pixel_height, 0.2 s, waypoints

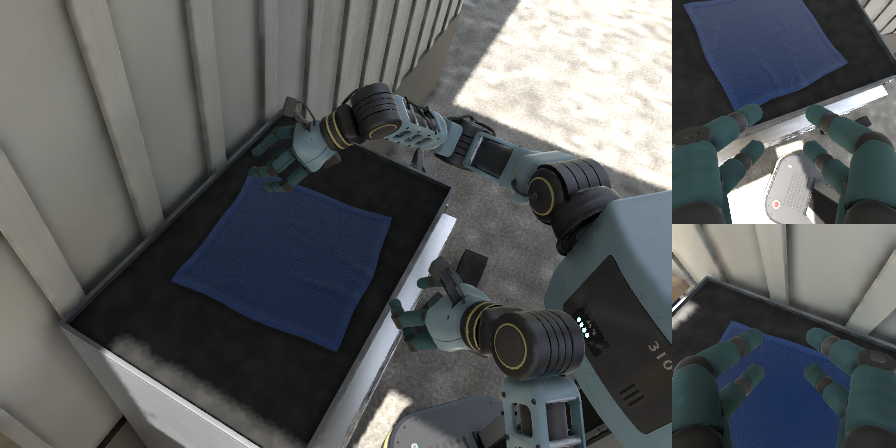R -60 620 608, -78 62 -1, 2 5 100, 36, tips 19 -25 131, 19 27 131, -19 27 131, -19 -27 131. L 178 607 347, -32 74 59, 78 -16 61, 35, tips 19 25 131, 19 -26 131, -19 -26 131, -19 26 131. Camera 793, 8 78 62, 99 -10 0

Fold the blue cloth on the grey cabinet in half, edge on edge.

R254172154500510482488t500503500i500495499m500495499r500505499 L418283158487492501491t500498500i500505499m500505499r500495499
